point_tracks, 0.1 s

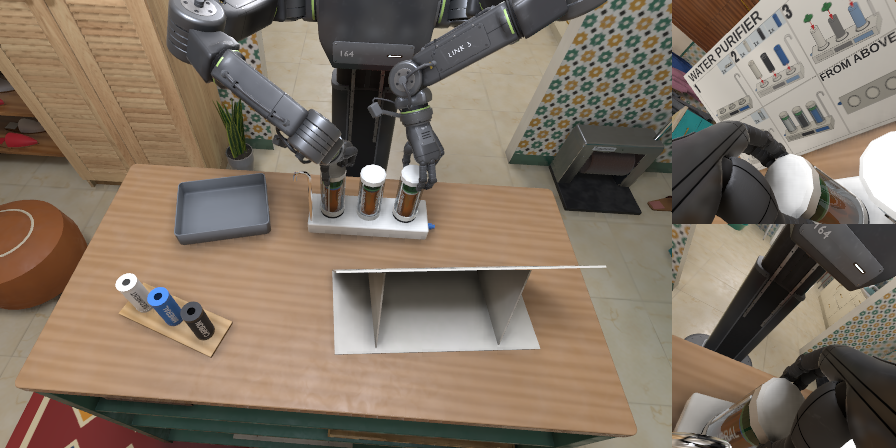R -7 -114 834, -2 60 80, 45 -71 54, 51, tips 10 8 104, 20 72 105, 4 72 105, -8 35 47, -18 35 43. L 170 -104 830, -2 60 80, -43 -73 53, 51, tips 13 -7 104, 20 -71 105, 5 -70 105, -8 -35 47, -18 -35 43. Base. Camera 775, 2 -59 -80
0: (332.5, 127.0, 0.738)
1: (324.5, 181.5, 0.815)
2: (339.2, 160.9, 0.854)
3: (0.010, 0.008, 0.104)
4: (0.020, 0.072, 0.105)
5: (0.004, 0.072, 0.105)
6: (-0.008, 0.035, 0.047)
7: (-0.018, 0.035, 0.043)
10: (424.9, 131.7, 0.734)
11: (404.7, 164.6, 0.849)
12: (422.3, 186.3, 0.811)
13: (0.013, -0.007, 0.104)
14: (0.020, -0.071, 0.105)
15: (0.005, -0.070, 0.105)
16: (-0.008, -0.035, 0.047)
17: (-0.018, -0.035, 0.043)
base: (0.000, 0.000, 0.000)

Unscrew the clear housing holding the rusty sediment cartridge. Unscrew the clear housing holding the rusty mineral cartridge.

0: (331.9, 126.1, 0.738)
1: (323.9, 181.1, 0.814)
2: (338.7, 159.8, 0.853)
4: (0.020, 0.074, 0.105)
6: (-0.008, 0.034, 0.047)
10: (423.7, 131.1, 0.734)
11: (405.6, 163.4, 0.851)
12: (420.0, 186.4, 0.810)
13: (0.013, -0.007, 0.105)
15: (0.005, -0.071, 0.105)
17: (-0.018, -0.034, 0.043)
